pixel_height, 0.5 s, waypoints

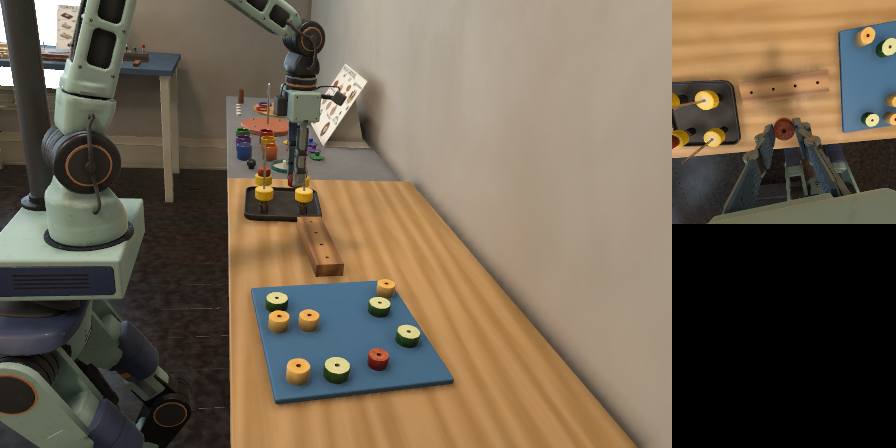R -51 393 1099, 1 100 -1, 35 -1 -94, 33. Base. Camera 578, 4 42 91, 100 -9 0

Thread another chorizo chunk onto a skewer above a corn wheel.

R275145207501515501490 B500500500
